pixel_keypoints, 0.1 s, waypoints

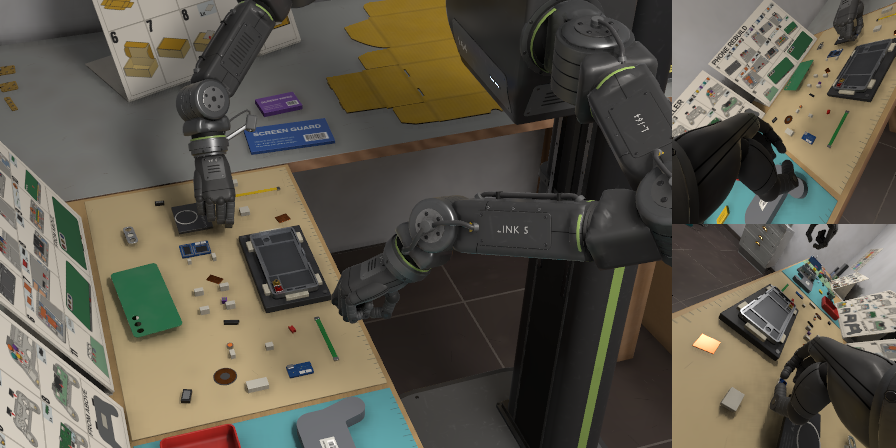R -183 -3 1748, 0 79 61, 22 60 -77, 2, tips 15 28 91, 16 48 93, 6 37 59, -9 35 52, -18 34 47. L 37 126 1405, 0 79 61, 100 5 -7, 4, tips 14 -27 91, 15 -51 92, 5 -36 62, -8 -34 55, -18 -33 50. Base. Camera 1084, 0 -79 -61

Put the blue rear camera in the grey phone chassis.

R385408500389492499391500501t501503499i500496498m500500501r500499501l500500500 L528534500534638500520638500t500500500i500501500m500500500r500500499l500500500 B500500500
